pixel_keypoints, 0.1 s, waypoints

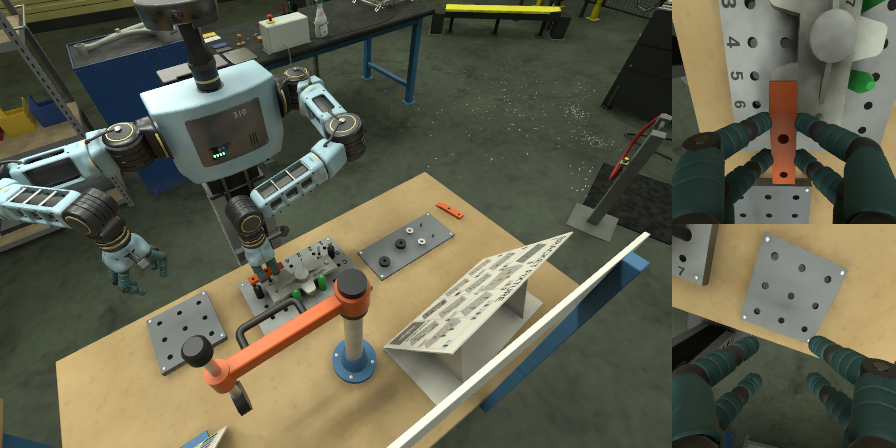R -439 126 788, 5 67 74, -57 63 -53, 40, tips 19 -28 131, 19 28 131, -19 28 131, -19 -28 130. L -189 127 903, 5 67 74, 55 60 -58, 15, tips 19 15 129, 19 -16 130, -19 -16 130, -19 15 130. Base. Camera 862, -5 -67 -74

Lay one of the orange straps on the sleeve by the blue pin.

R285531501324564503300595498t501499500i500501500m500501500r500500500 L420529501431574506427566497t500475487i500540472m500539472r500462474 B501499500
